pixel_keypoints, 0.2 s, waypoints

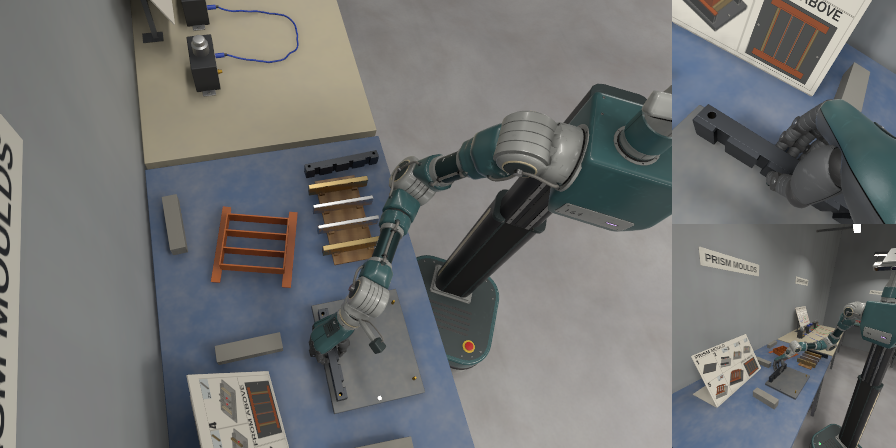R -8 319 1226, 8 60 79, -94 31 -14, 18, tips 15 30 124, 20 63 126, 3 62 125, -12 61 121, -28 58 109. Base. Camera 1294, 8 -42 -91

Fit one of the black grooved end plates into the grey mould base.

R493663503501692502492697503t500509498i500494498m500497499r500499500l499500500 B500500500
